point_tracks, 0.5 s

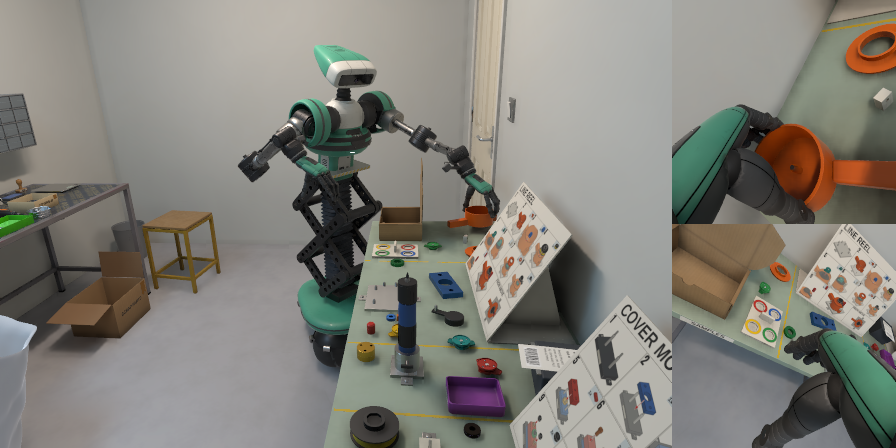R -54 -96 1543, 5 94 34, 95 7 -32, 96, tips 15 -12 123, 21 106 124, 4 106 125, -13 107 122, -28 104 102. L 521 -46 1695, 5 94 33, -70 -21 68, 96, tips 15 9 124, 21 -105 125, 4 -101 125, -12 -99 122, -27 -98 106. Base. Camera 621, -5 -94 -33
0: (316.4, 158.7, 1.502)
1: (302.6, 193.4, 1.561)
2: (335.1, 195.0, 1.524)
3: (0.015, -0.012, 0.123)
4: (0.021, 0.106, 0.124)
5: (0.004, 0.106, 0.125)
6: (-0.013, 0.107, 0.122)
7: (-0.028, 0.104, 0.102)
10: (479.4, 178.6, 1.654)
11: (463.4, 207.6, 1.734)
12: (492.4, 213.6, 1.655)
13: (0.015, 0.009, 0.124)
14: (0.021, -0.105, 0.125)
15: (0.004, -0.101, 0.125)
16: (-0.012, -0.099, 0.122)
17: (-0.027, -0.098, 0.106)
base: (0.000, 0.000, 0.000)

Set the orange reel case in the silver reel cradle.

0: (316.3, 158.5, 1.503)
1: (302.5, 193.2, 1.562)
2: (335.0, 194.9, 1.525)
10: (471.4, 143.4, 1.640)
11: (457.2, 174.5, 1.715)
12: (482.6, 178.4, 1.645)
13: (0.016, -0.027, 0.127)
14: (0.020, -0.086, 0.129)
15: (0.005, -0.089, 0.125)
17: (-0.027, -0.099, 0.105)
